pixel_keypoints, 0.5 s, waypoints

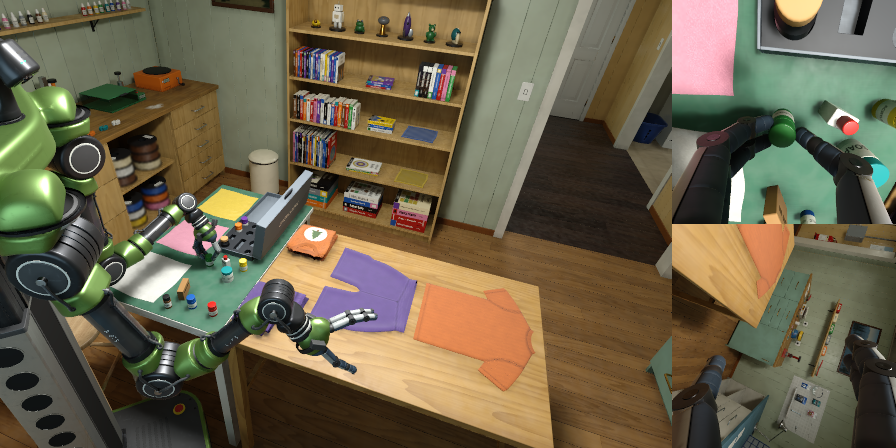R 57 280 944, 92 21 34, 29 -94 -19, 126, tips 0 -75 146, 12 74 147, -12 74 147. L -499 125 1565, -6 81 58, 94 24 -24, 22, tips 0 19 146, 12 -20 147, -12 -20 146. Base. Camera 1895, 6 -81 -58

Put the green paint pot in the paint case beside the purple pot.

R476665500 L369510500376547501370545499t500490497i500508497m500505499 B500500500
